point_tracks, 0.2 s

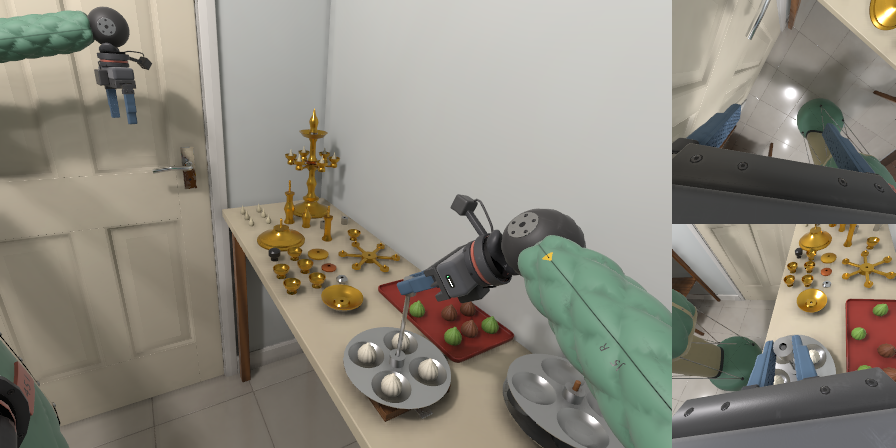R 122 96 586, -60 34 72, 68 -26 69, 23. L -566 -287 964, -6 91 40, 73 32 -60, 110. Base. Camera 521, 6 -91 -40
0: (476.0, 263.1, 0.500)
1: (403.2, 287.5, 0.572)
2: (417.3, 277.7, 0.601)
10: (114.3, 66.1, 0.916)
11: (132.0, 118.6, 0.925)
12: (113.6, 111.9, 1.003)
base: (0.000, 0.000, 0.000)

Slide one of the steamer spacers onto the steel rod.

0: (474.5, 269.4, 0.504)
1: (406.3, 290.2, 0.584)
2: (412.9, 285.4, 0.598)
10: (114.2, 66.1, 0.916)
11: (131.9, 118.6, 0.925)
12: (113.6, 111.9, 1.003)
